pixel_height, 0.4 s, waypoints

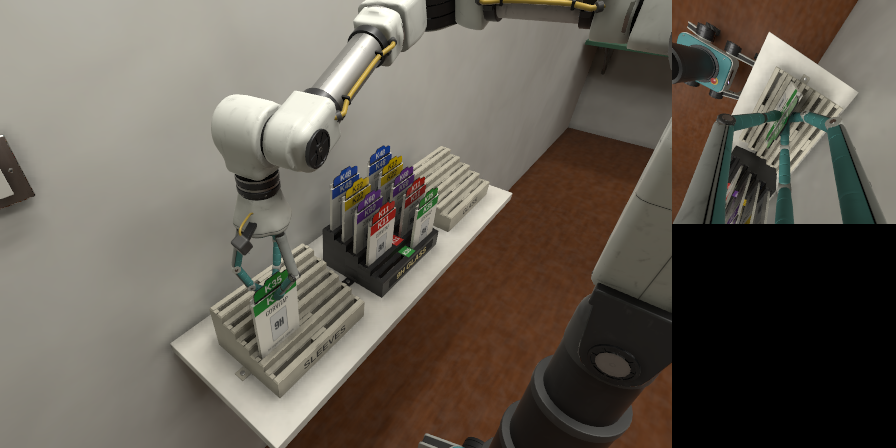R -106 503 476, 0 100 0, -77 0 64, 2, tips 0 -11 199, 4 4 199, -5 4 198. Base. Camera 698, 0 60 80, 100 0 0

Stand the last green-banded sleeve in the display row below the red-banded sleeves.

R280251268500500499502t500513496i485489492m513491494 B500500500
